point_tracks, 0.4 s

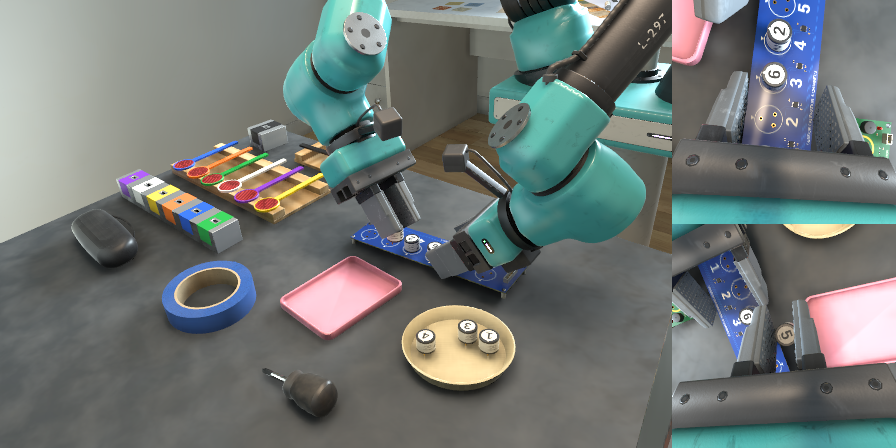R 73 -4 667, 47 88 -4, -79 39 -47, 18. L 150 31 697, -51 34 79, 65 -46 61, 59. Camera 433, -11 -84 -52
0: (348.9, 132.2, 0.672)
1: (407.5, 213.7, 0.676)
2: (384.0, 226.2, 0.658)
10: (530.8, 214.2, 0.602)
11: (470.8, 232.8, 0.721)
12: (438.4, 263.4, 0.673)

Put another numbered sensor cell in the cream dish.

0: (361.5, 160.7, 0.583)
1: (428.4, 253.9, 0.588)
2: (410.0, 266.4, 0.573)
10: (529.6, 220.2, 0.607)
11: (468.3, 240.3, 0.723)
12: (440.8, 266.8, 0.681)
